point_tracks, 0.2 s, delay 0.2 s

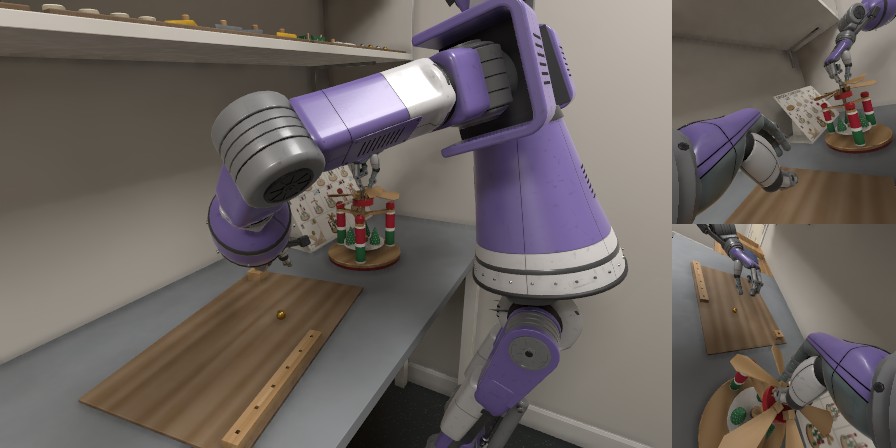R 86 -108 1130, 6 94 33, -95 15 -26, 1, tips 15 35 124, 16 57 125, 7 45 62, -10 42 56. L -113 66 886, 21 57 80, 28 75 -60, 32, tips 15 -23 124, 24 -70 125, 6 -70 125, -10 -40 66. Base. Camera 501, -4 -94 -33
0: (363.4, 143.7, 1.090)
1: (368.1, 185.2, 1.133)
2: (361.2, 186.1, 1.127)
3: (0.015, 0.035, 0.124)
4: (0.016, 0.057, 0.125)
5: (0.007, 0.045, 0.062)
6: (-0.010, 0.042, 0.056)
10: (266.5, 222.2, 0.790)
11: (287.3, 261.4, 0.870)
12: (282.8, 243.4, 0.901)
13: (0.015, -0.023, 0.124)
14: (0.024, -0.070, 0.125)
15: (0.006, -0.070, 0.125)
16: (-0.010, -0.040, 0.066)
base: (0.000, 0.000, 0.000)

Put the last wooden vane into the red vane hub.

0: (363.3, 143.7, 1.091)
1: (367.9, 185.2, 1.133)
2: (361.4, 186.1, 1.127)
3: (0.016, 0.045, 0.121)
4: (0.017, 0.048, 0.122)
5: (0.007, 0.045, 0.063)
10: (269.7, 227.9, 0.804)
11: (284.1, 276.7, 0.858)
12: (279.6, 261.7, 0.898)
13: (0.015, -0.024, 0.124)
16: (-0.010, -0.041, 0.065)
